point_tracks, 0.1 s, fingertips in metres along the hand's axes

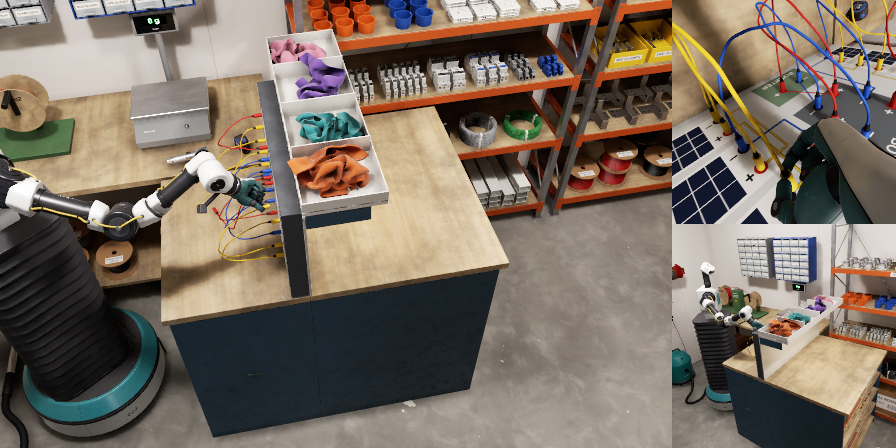R -213 -43 1957, 79 54 28, -14 -28 95, 1, tips 16 35 106, 18 57 108, 7 45 62, -10 43 56, -22 42 51. Base. Camera 1691, -3 -68 -73
0: (232.1, 186.9, 1.923)
1: (265.1, 209.9, 1.947)
2: (264.8, 208.1, 1.967)
3 thumb: (0.016, 0.035, 0.106)
4 index: (0.018, 0.057, 0.108)
5 middle: (0.007, 0.045, 0.062)
6 ring: (-0.010, 0.043, 0.056)
7 little: (-0.022, 0.042, 0.051)
base: (0.000, 0.000, 0.000)

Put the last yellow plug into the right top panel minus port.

0: (232.0, 186.9, 1.923)
1: (265.0, 209.9, 1.947)
2: (264.8, 208.1, 1.966)
3 thumb: (0.018, 0.045, 0.101)
4 index: (0.020, 0.046, 0.103)
7 little: (-0.021, 0.041, 0.051)
